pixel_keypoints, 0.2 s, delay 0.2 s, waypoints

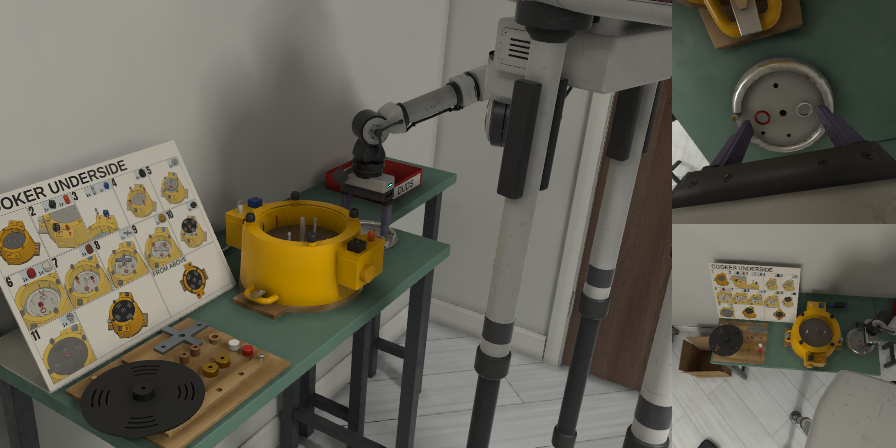R 65 0 1615, -4 92 40, -83 -25 49, 90. Base. Camera 1447, 4 -91 -41

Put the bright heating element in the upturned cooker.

R531433504 B500500500
